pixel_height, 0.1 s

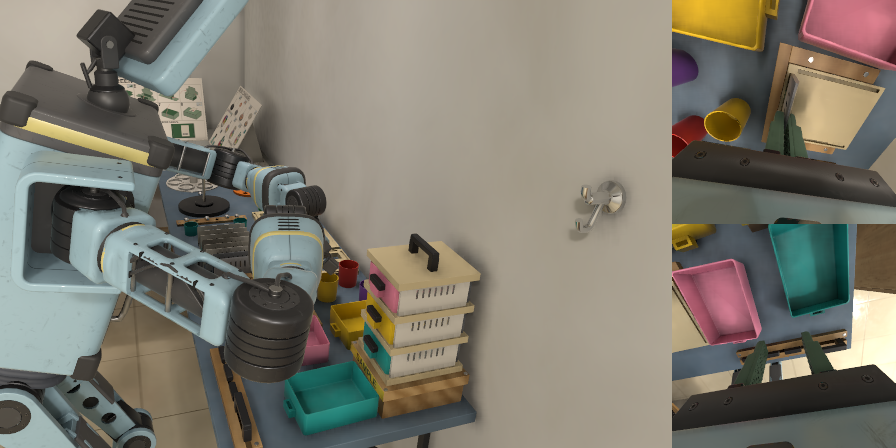R -63 595 864, -1 100 0, 36 0 -93, 48. L -39 665 1156, -1 100 0, -94 -1 -35, 4. Base. Camera 738, 3 40 92, 100 -6 0

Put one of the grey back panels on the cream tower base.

R280328143500500500501 L300287059500500500496
